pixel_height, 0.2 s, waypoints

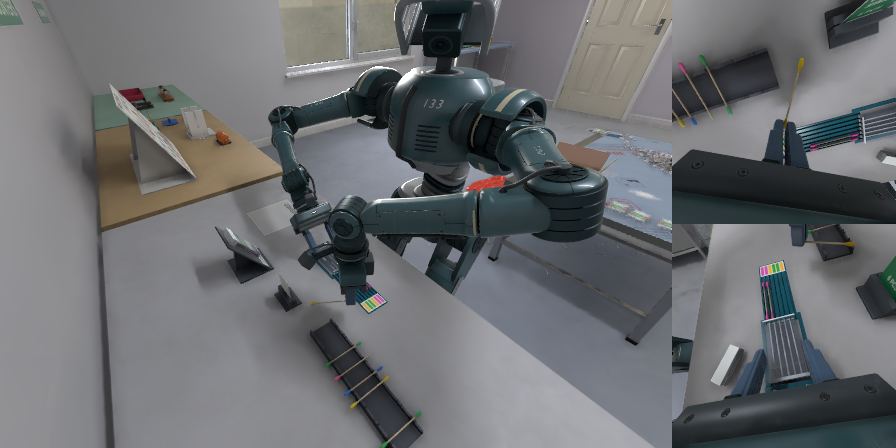R -44 530 617, 40 72 -57, -82 0 -57, 51. L 12 503 430, -1 100 0, -7 0 100, 4. Base. Camera 558, -2 58 81, 100 4 0

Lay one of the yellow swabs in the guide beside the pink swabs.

R324245036500501501492 L354290055500531500502 B499500500
